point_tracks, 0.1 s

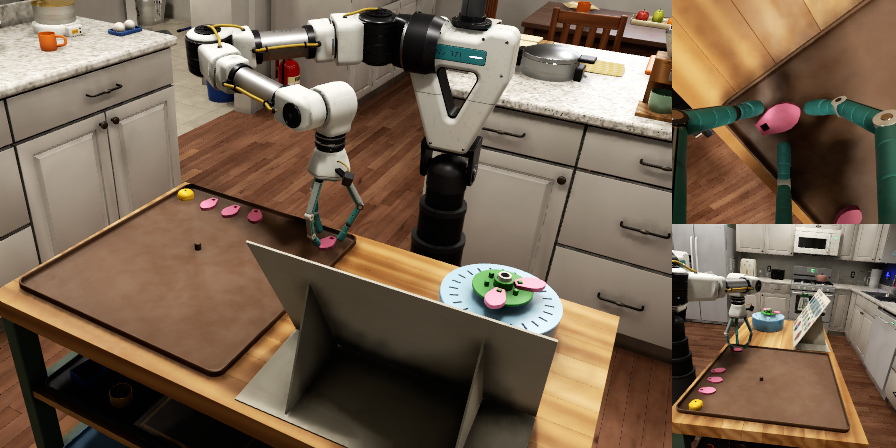R -22 24 1348, -5 86 50, -100 -7 3, 47, tips 0 -30 199, 26 15 199, -26 15 199. Base. Camera 728, 5 -86 -50
0: (327.2, 183.8, 1.288)
1: (340.7, 235.6, 1.347)
2: (309.0, 233.3, 1.349)
3: (0.000, -0.030, 0.199)
4: (0.026, 0.015, 0.199)
5: (-0.026, 0.015, 0.199)
base: (0.000, 0.000, 0.000)

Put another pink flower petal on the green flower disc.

0: (326.5, 190.7, 1.296)
1: (340.0, 241.8, 1.355)
2: (308.5, 239.6, 1.357)
4: (0.025, 0.015, 0.199)
